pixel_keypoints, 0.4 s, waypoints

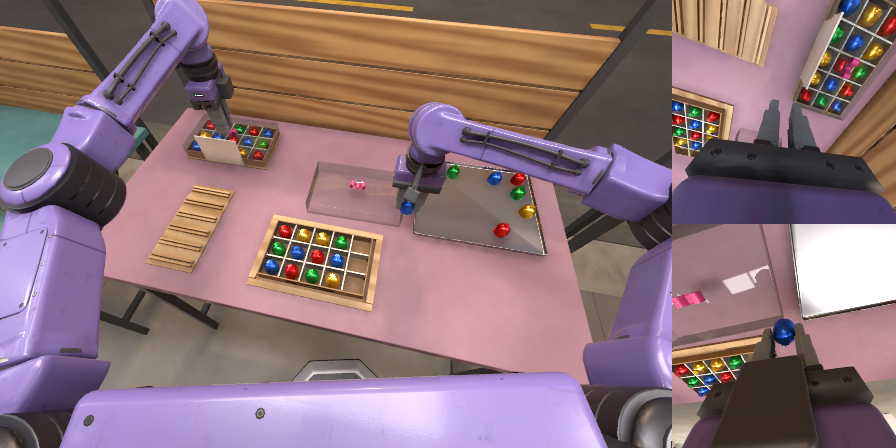R 167 -48 638, 1 53 85, 98 18 -12, 31. L -264 -233 653, 0 53 85, 4 -85 53, 17. Base. Head -2 58. Camera 1462, 0 -53 -85

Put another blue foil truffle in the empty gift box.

R540455456524503462543507463 L368277500 B500500500
